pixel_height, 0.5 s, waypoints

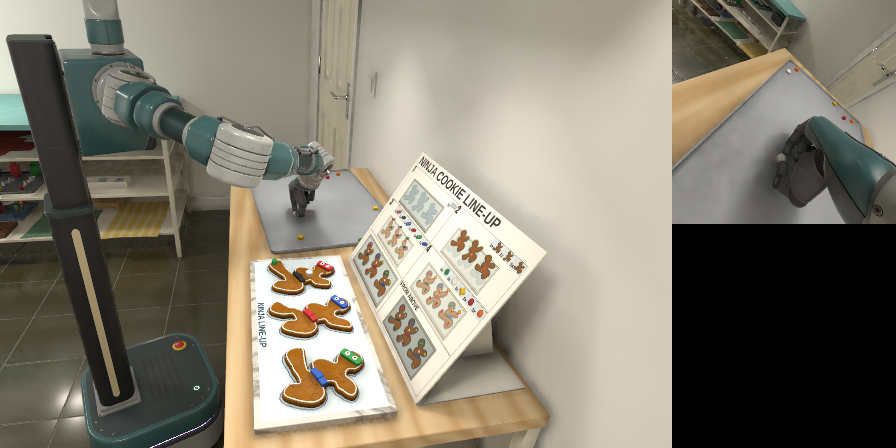R -80 551 1099, -1 100 0, -33 0 94, 2, tips 18 33 106, 18 58 108, 6 44 69, -10 40 62, -21 39 55. Base. Camera 554, 2 46 89, 100 -5 0

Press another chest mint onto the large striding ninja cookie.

R297208025500500500498t500503498i500496498m500501496r500501497l500501497 B500500500
